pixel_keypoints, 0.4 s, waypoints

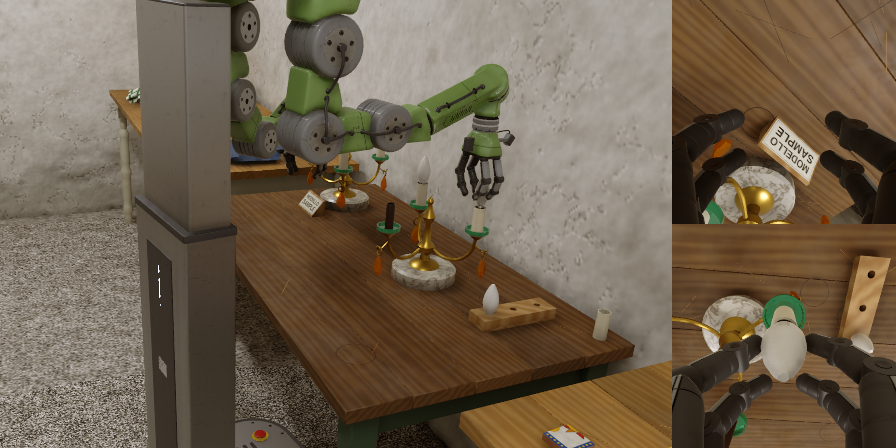R 333 -76 1604, -5 94 35, 50 33 -80, 30, tips 18 -23 147, 18 24 147, -18 17 146, -18 -18 146. L -93 -161 2055, -5 94 34, -93 -17 33, 63, tips 19 40 147, 18 -39 146, -18 -40 147, -18 40 146. Base. Camera 722, 5 -94 -34

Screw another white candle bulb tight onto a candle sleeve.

R644376503634446500641453505t500510497i500486496m500493497r500507497 L470362500455417501482423499t500499500i500500500m500500500r500500500 B500500500
